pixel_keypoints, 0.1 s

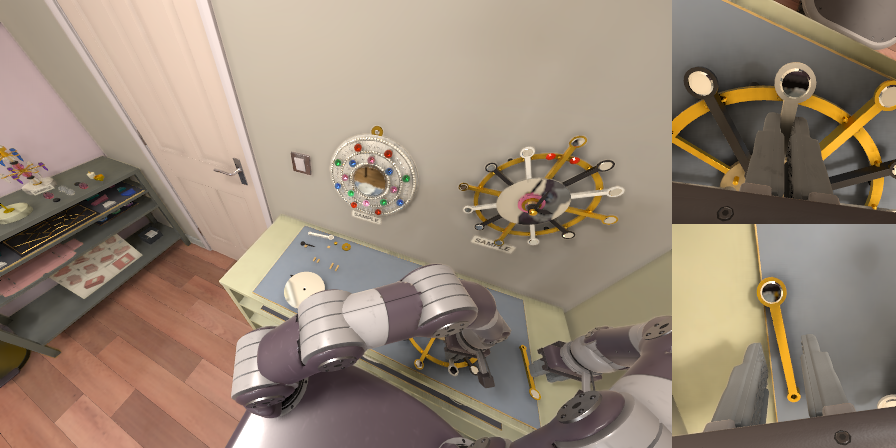R 572 412 622, 0 71 71, -95 -22 22, 30. L 339 382 660, 0 71 71, -98 -15 15, 9. Base. Camera 1610, 0 -71 -71

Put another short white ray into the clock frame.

R735701506 L630671504609690503616692504 B500500500
